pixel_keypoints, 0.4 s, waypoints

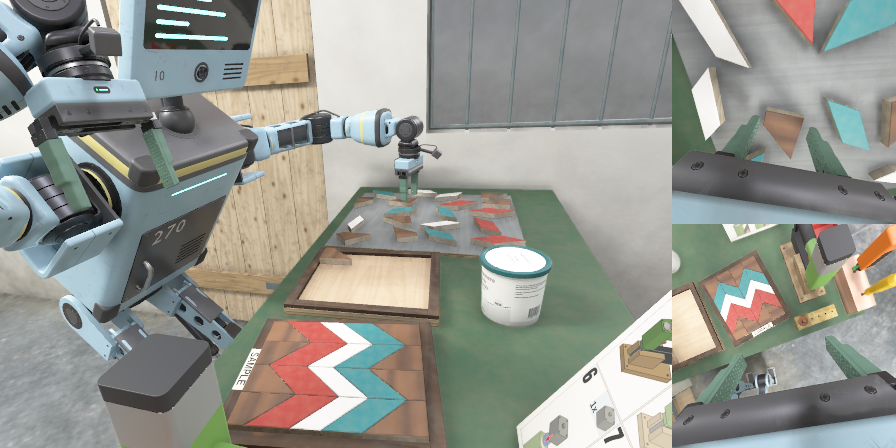R -242 -43 468, 33 93 14, -42 28 -86, 110. L 236 -97 1294, 6 93 37, -57 33 -75, 65. Base. Camera 444, -7 -93 -36

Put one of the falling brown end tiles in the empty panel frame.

R250294500 L572406505566465505577454505
